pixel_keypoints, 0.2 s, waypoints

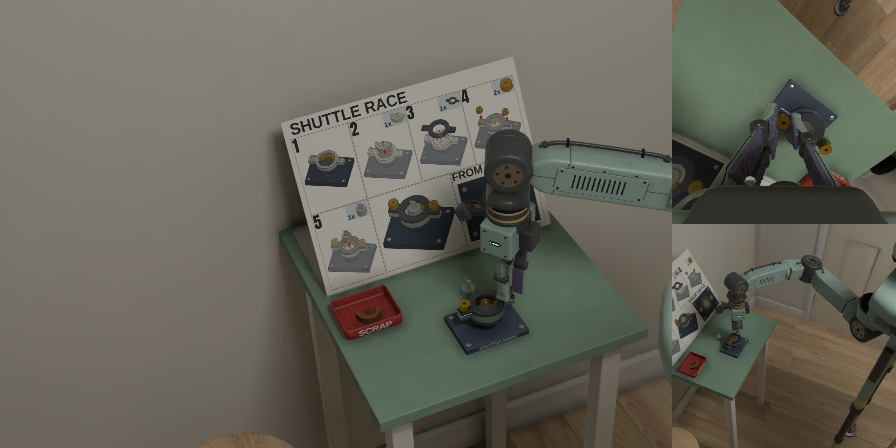R 268 97 1755, 9 76 64, -55 58 -61, 15. Base. Camera 1304, -9 -76 -64

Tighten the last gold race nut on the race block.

R669504500673582498665598501 B499500500
